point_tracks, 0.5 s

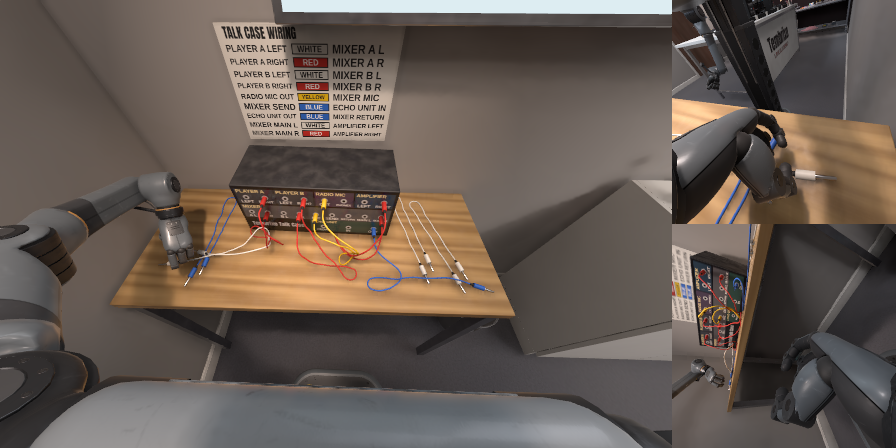R 147 467 529, -95 -31 0, 12 -38 92, 13, tips 17 26 108, 26 67 109, 6 44 75, -13 41 67. L -484 107 677, -33 70 63, -62 -67 41, 12, tips 18 -27 107, 26 -66 109, 6 -44 75, -13 -40 67. Base. Head 2 52. Camera 1441, 0 -61 -79
0: (445.5, 436.3, 0.530)
1: (398.2, 429.1, 0.514)
2: (396.4, 412.6, 0.544)
3: (0.017, 0.026, 0.108)
4: (0.026, 0.067, 0.109)
5: (0.006, 0.044, 0.075)
6: (-0.013, 0.041, 0.067)
10: (169.4, 231.5, 0.601)
11: (173.2, 254.5, 0.683)
12: (176.6, 262.2, 0.670)
13: (0.018, -0.027, 0.107)
14: (0.026, -0.066, 0.109)
15: (0.006, -0.044, 0.075)
16: (-0.013, -0.040, 0.067)
base: (0.000, 0.000, 0.000)
head: (0.034, 0.909)

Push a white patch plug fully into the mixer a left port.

3: (0.018, 0.025, 0.108)
4: (0.025, 0.066, 0.109)
6: (-0.013, 0.041, 0.066)
10: (171.3, 232.8, 0.611)
11: (174.5, 255.1, 0.693)
12: (177.8, 262.8, 0.680)
13: (0.018, -0.026, 0.108)
14: (0.025, -0.066, 0.108)
15: (0.006, -0.043, 0.075)
base: (0.000, 0.000, -0.001)
head: (0.032, 0.909)
